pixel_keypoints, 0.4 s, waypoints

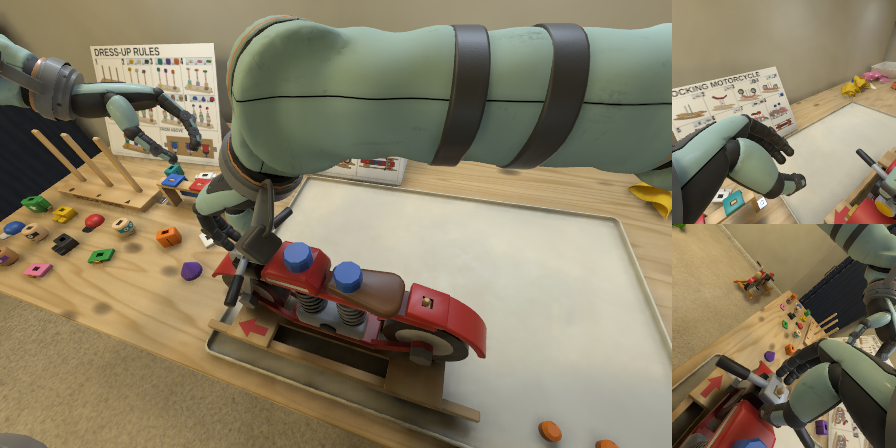R -103 25 323, 8 64 76, -93 -22 29, 36, tips 12 15 104, 17 63 106, 3 63 105. L -203 -100 365, 61 74 29, -55 66 -52, 23, tips 13 -22 105, 18 -57 106, 3 -58 105. Base. Head 19 31. Camera 449, -10 -66 -74

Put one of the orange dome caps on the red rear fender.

R363400493432537493389519497t500499500i500502500m500502500 L267262500330399497359372503t500500500 B500500500 E499500
